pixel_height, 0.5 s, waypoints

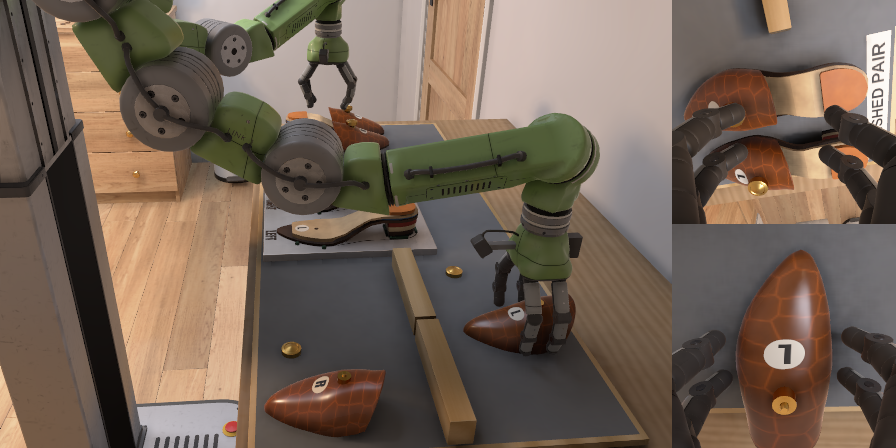R 268 529 693, -1 100 0, -10 0 100, 90, tips 18 -53 147, 18 53 147, -18 53 147, -18 -53 147. L -14 440 1403, 0 100 0, -99 0 14, 61, tips 19 38 146, 18 -38 146, -18 -39 147, -18 38 147. Base. Camera 565, 0 48 88, 100 -1 0

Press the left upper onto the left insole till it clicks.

R523326024500500500483t500502500i500493500m500493500r500506500 L327100125500500500499t500500500i500500500m500500500r500500500 B500500500
